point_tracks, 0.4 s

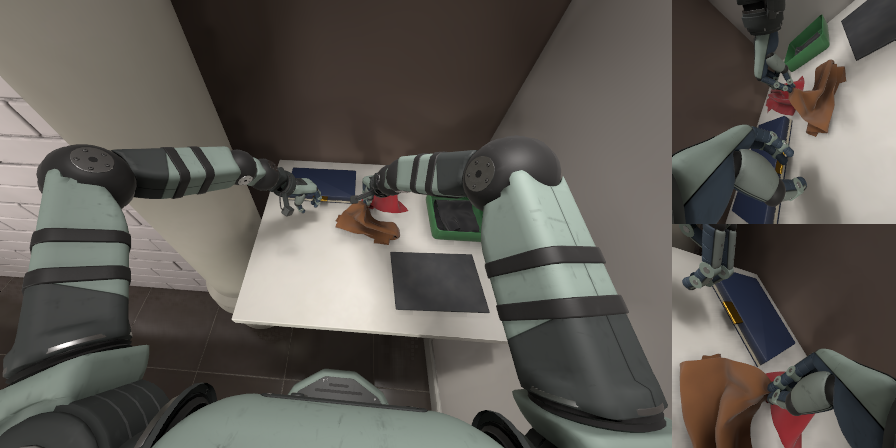R 96 -71 772, 0 59 81, -17 -80 58, 0, tips 12 33 105, 20 40 105, 5 41 106, -8 36 47. L -80 -51 746, 0 58 82, -77 52 -36, 27, tips 13 -20 104, 20 -59 105, 5 -59 105, -8 -33 56. Base. Head 5 54. Camera 670, 0 -58 -82
0: (371.4, 169.4, 0.675)
1: (367.5, 202.0, 0.766)
2: (365.9, 197.1, 0.778)
3: (0.012, 0.033, 0.105)
4: (0.020, 0.040, 0.105)
5: (0.005, 0.041, 0.106)
6: (-0.008, 0.036, 0.047)
10: (303.3, 175.5, 0.649)
11: (301.0, 209.5, 0.738)
12: (314.1, 201.6, 0.755)
13: (0.013, -0.020, 0.104)
14: (0.020, -0.059, 0.105)
15: (0.005, -0.059, 0.105)
16: (-0.008, -0.033, 0.056)
base: (0.000, 0.000, 0.000)
head: (0.080, 0.949)

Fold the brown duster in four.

0: (372.4, 168.0, 0.671)
1: (368.3, 200.8, 0.762)
2: (366.7, 195.9, 0.774)
3: (0.017, 0.066, 0.087)
4: (0.015, 0.024, 0.097)
5: (0.004, 0.026, 0.096)
10: (303.3, 175.5, 0.649)
11: (301.1, 209.6, 0.738)
12: (314.1, 201.6, 0.755)
13: (0.013, -0.019, 0.104)
15: (0.006, -0.060, 0.105)
16: (-0.008, -0.034, 0.055)
